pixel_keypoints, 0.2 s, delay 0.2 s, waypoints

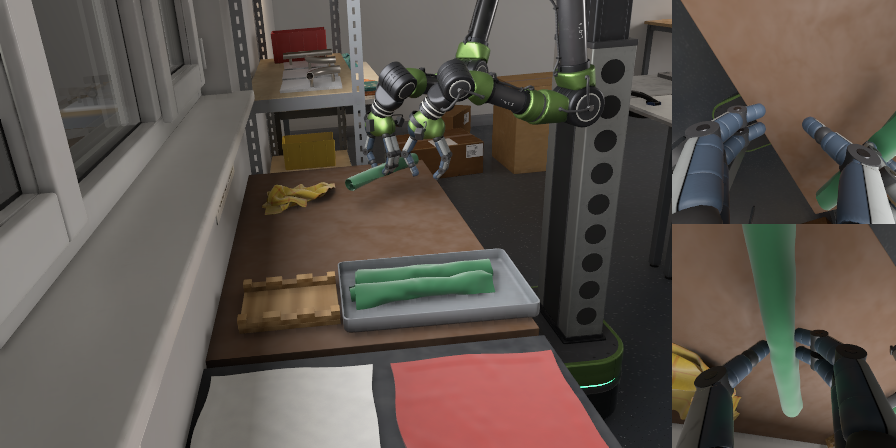R 125 -152 1585, 8 96 26, 69 13 -72, 25, tips 0 -24 146, 12 18 148, -12 19 148. L 226 -132 1469, 6 92 38, -90 -11 43, 40, tips 0 29 145, 12 -28 146, -12 -28 147. Base. Camera 1370, -7 -92 -39

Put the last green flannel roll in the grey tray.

R542348500541414497549415504t500518494i500486495m500485495 L589349501575419502602421499t500500499i500500500m500500500 B500503500
